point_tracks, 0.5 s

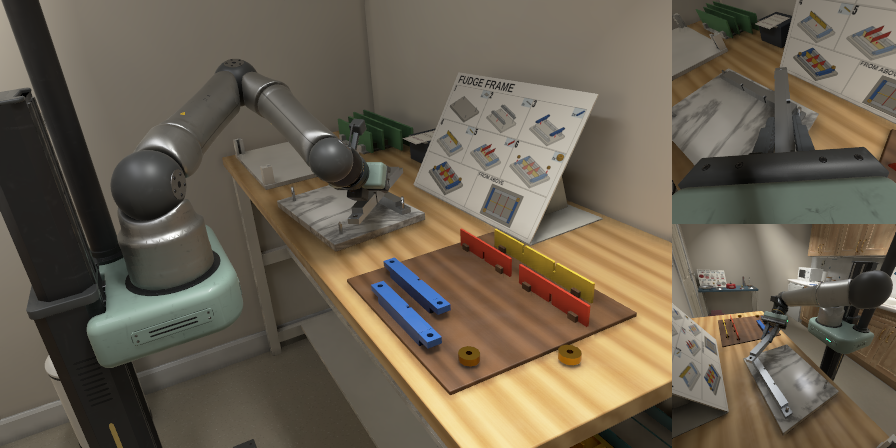R 87 -78 1123, 43 15 89, 90 4 -44, 24. Camera 513, -12 -90 -42
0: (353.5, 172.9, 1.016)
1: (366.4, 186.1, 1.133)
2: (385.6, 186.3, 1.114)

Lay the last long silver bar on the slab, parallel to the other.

0: (332.3, 169.4, 1.064)
1: (319.2, 185.9, 1.179)
2: (333.5, 182.3, 1.184)
